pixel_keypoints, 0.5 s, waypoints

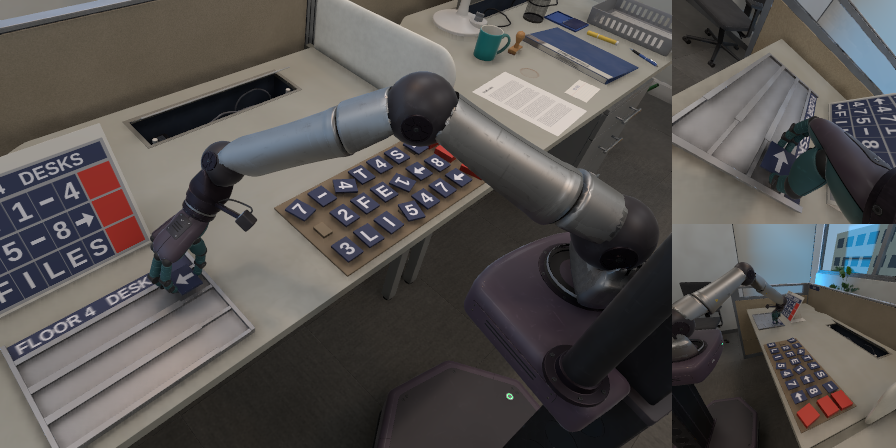R -282 99 919, -10 68 72, -73 44 -52, 39, tips 15 20 125, 23 74 126, 7 74 125, -10 43 56, -22 42 51. Base. Camera 794, 10 -69 -72

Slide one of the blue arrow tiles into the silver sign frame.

R340522505359576501338593509t501512498i500493499m500495499r500500500l500500500 B500500500
